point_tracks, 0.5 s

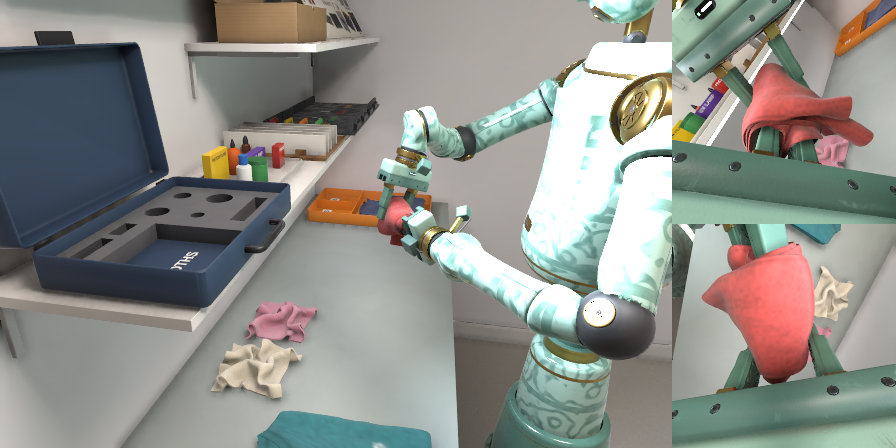R 127 -19 1068, -28 93 23, -86 -14 -48, 45. L 141 -6 1038, -42 -33 85, 39 78 49, 10. Base. Camera 1606, 0 -92 -38
0: (407.4, 164.3, 1.040)
1: (401.8, 216.8, 1.084)
2: (378.9, 212.6, 1.052)
10: (430.6, 239.7, 0.936)
11: (400.6, 225.7, 1.045)
12: (396.2, 215.2, 1.031)
base: (0.000, 0.000, 0.000)

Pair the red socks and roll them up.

0: (407.4, 164.3, 1.039)
1: (400.9, 216.7, 1.082)
2: (380.0, 212.8, 1.053)
10: (433.3, 241.5, 0.929)
11: (402.9, 227.2, 1.038)
12: (398.4, 216.5, 1.023)
